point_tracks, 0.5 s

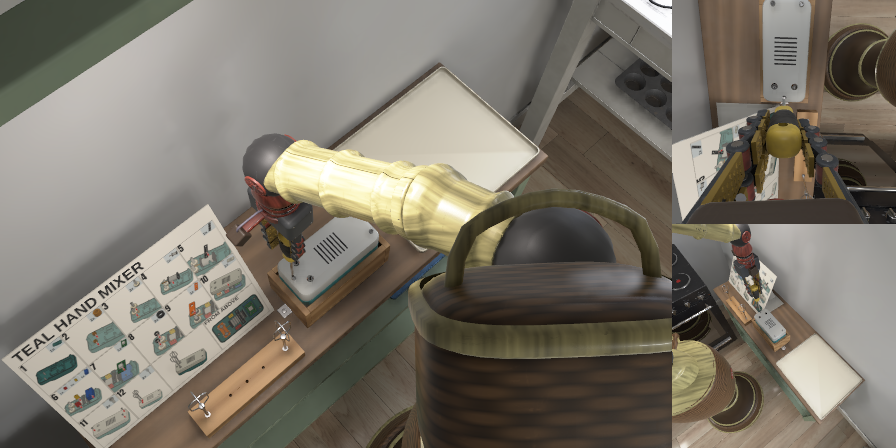R -81 32 1224, 0 39 92, 71 64 -28, 31. Base. Camera 1439, -1 -41 -91
0: (281.3, 212.7, 1.114)
1: (275.7, 232.3, 1.231)
2: (297.0, 252.1, 1.217)
base: (0.000, 0.000, 0.000)

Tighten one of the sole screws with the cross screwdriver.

0: (285.1, 212.4, 1.113)
1: (277.2, 246.9, 1.220)
2: (300.1, 237.5, 1.227)
